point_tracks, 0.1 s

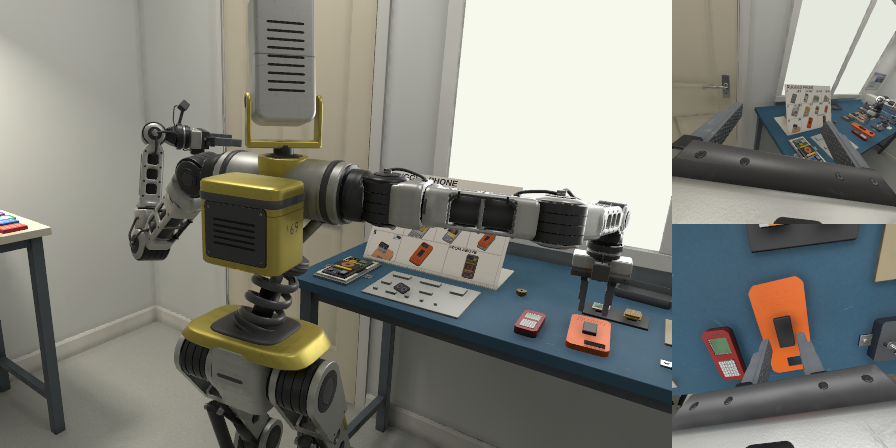R 568 184 1072, -3 96 26, 88 15 -45, 35. L -294 -237 1374, 90 0 43, 41 26 -87, 110. Base. Camera 500, 4 -97 -26
0: (601.8, 255.1, 1.041)
1: (578.4, 303.8, 1.084)
2: (606.5, 309.5, 1.059)
10: (187.2, 136.3, 1.323)
11: (236.5, 142.0, 1.317)
12: (226.1, 136.9, 1.431)
base: (0.000, 0.000, 0.000)

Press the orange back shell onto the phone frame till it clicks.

0: (604.4, 263.8, 1.042)
1: (580.5, 311.9, 1.086)
2: (608.6, 318.3, 1.060)
10: (187.2, 136.3, 1.323)
11: (236.5, 142.0, 1.317)
12: (226.1, 136.8, 1.431)
